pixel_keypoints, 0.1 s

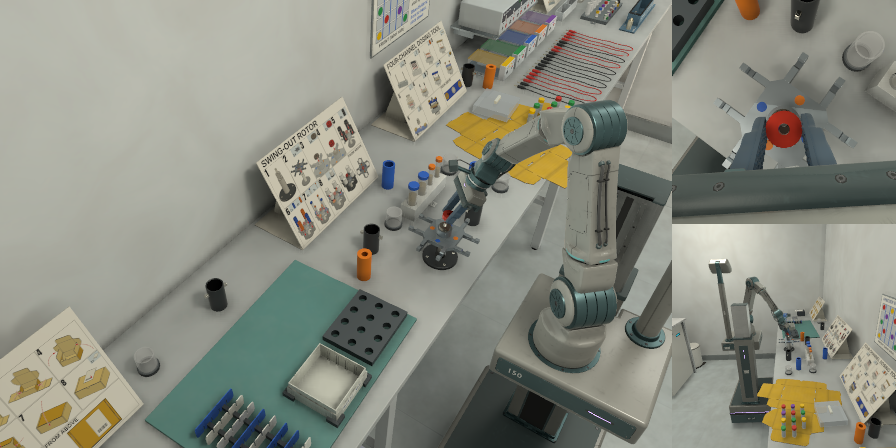R 313 -26 1638, -46 66 59, -8 -70 71, 33. Base. Camera 2083, -1 -72 -69

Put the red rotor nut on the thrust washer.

R635444504610497505607481501
